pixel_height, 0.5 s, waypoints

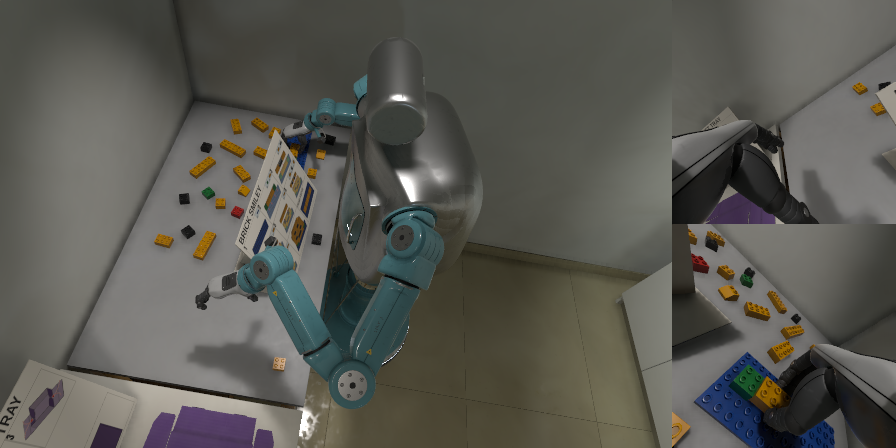R -27 1197 1112, 0 100 0, -99 0 15, 26, tips 15 23 125, 21 64 126, 4 65 126. L -148 989 418, 0 100 0, 99 -1 12, 96, tips 15 12 123, 21 -106 124, 4 -106 125. Base. Camera 1232, 9 83 55, 99 -11 0

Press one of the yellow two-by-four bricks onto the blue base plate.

R292149030499499499486t502517496i500489497m500493498 L228299243500500501500 B500500500
